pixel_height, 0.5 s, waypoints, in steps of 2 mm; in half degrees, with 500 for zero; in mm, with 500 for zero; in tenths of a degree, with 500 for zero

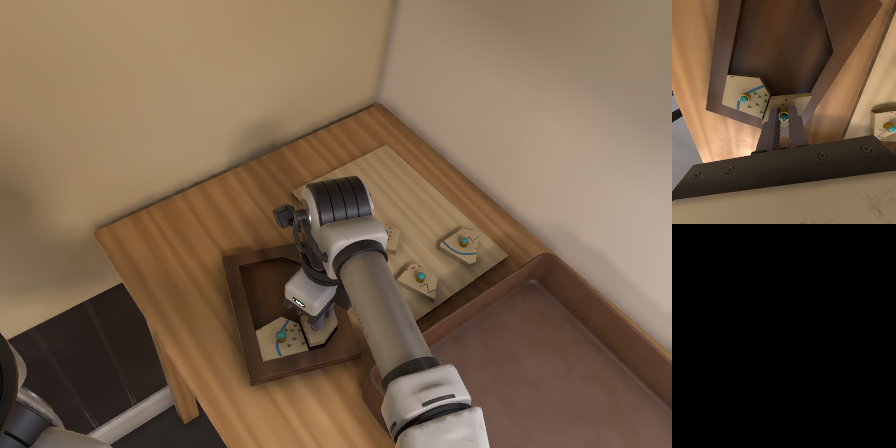R 46 675 381, 0 100 0, 58 0 81, 13. Base. Camera 1530, 8 78 62, 99 -10 0

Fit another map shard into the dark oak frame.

R319319421500500500487
